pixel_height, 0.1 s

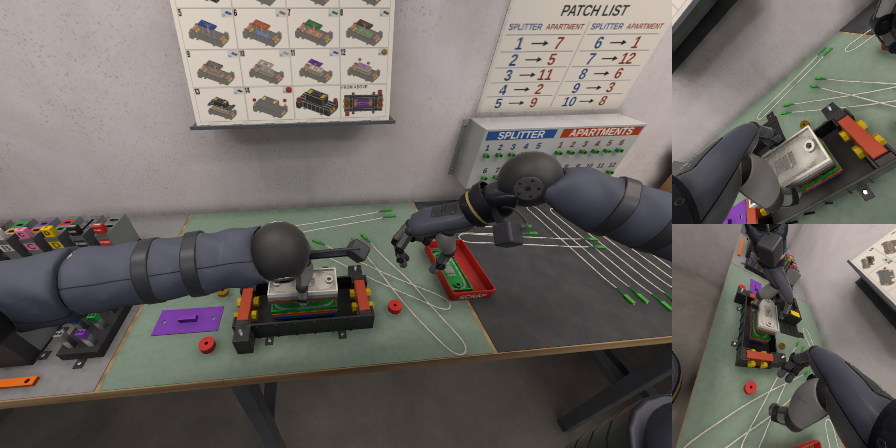R 156 377 353, 0 100 0, -91 -1 41, 38, tips 15 21 124, 24 74 125, 6 74 125, -10 40 66, -22 39 60. L -64 431 342, 0 100 0, 10 0 -100, 53, tips 15 -12 124, 24 -80 125, 6 -80 125, -10 -43 56, -22 -42 51. Base. Head -20 39. Camera 516, 0 63 78, 100 0 0

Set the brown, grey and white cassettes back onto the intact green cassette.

R418262139500500500499t500500500i499500500m499500500r500500501l500500500 L302286082500500500485t501481497i498509499m499510498r500500500l500500500 B500500500
